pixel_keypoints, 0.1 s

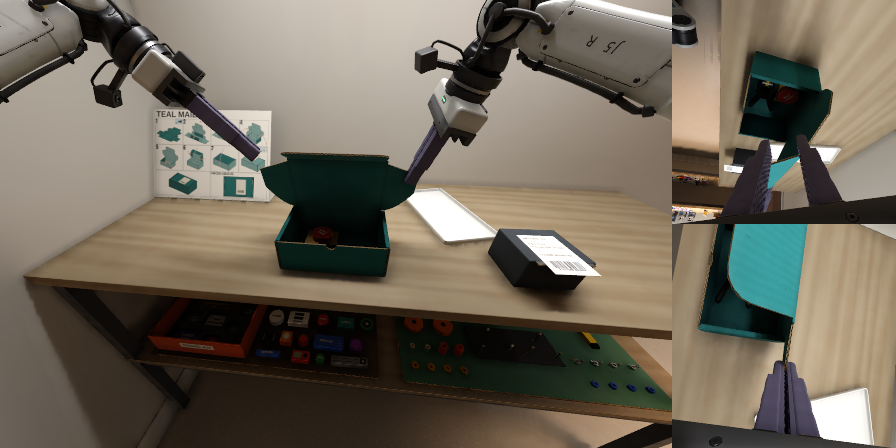R 162 -100 475, -23 61 76, 10 -76 65, 2. L -159 -138 420, 65 56 51, -31 -42 85, 32. Base. Head 4 34. Camera 365, 0 -83 -55

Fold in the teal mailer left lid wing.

R608348500575432505574424496 L363300512418382533415397550 B500500500
